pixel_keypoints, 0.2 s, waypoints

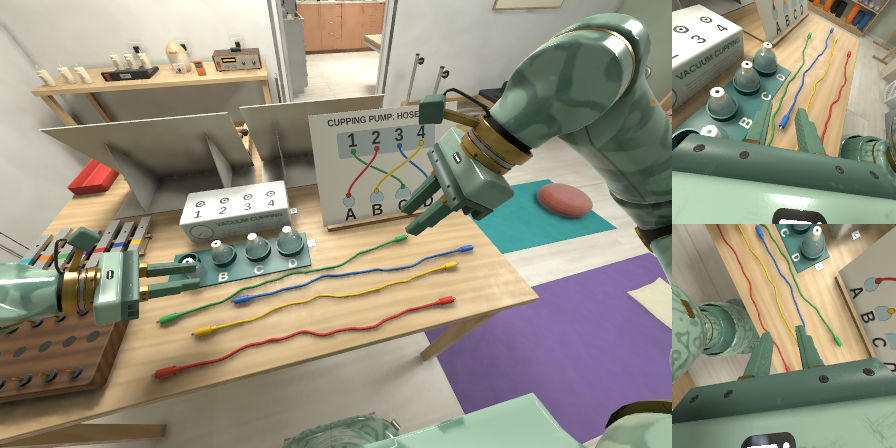R 119 -11 349, -43 57 70, 1 -77 63, 32. L -275 98 427, 74 1 67, 53 59 -60, 32. Base. Camera 512, 0 -67 -75

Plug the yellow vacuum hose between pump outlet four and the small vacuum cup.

R629404503575516515569478513 L267585496358599505356567506 B500500500
